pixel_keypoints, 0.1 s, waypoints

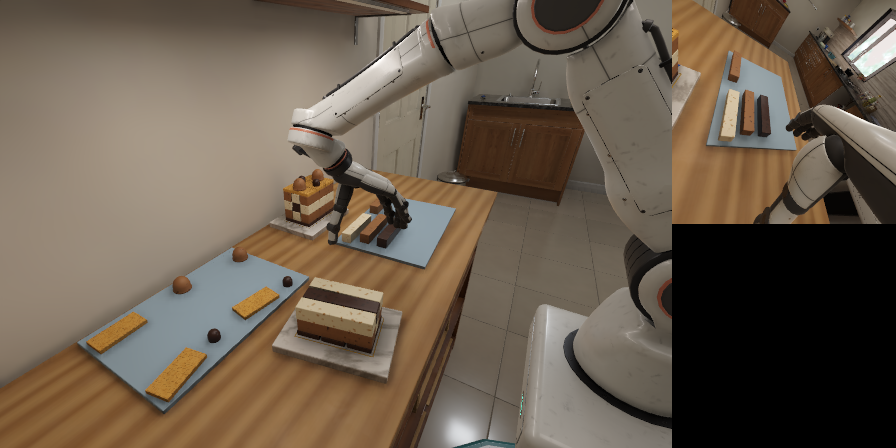R 71 14 820, 5 91 42, 86 -25 44, 136, tips 21 -24 171, 30 156 173, 6 157 173, -18 158 169, -39 152 143. Base. Camera 509, -1 -88 -47

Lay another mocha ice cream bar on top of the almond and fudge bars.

R528435530504515526550488536t500500500m500500500l499503498 B500500500
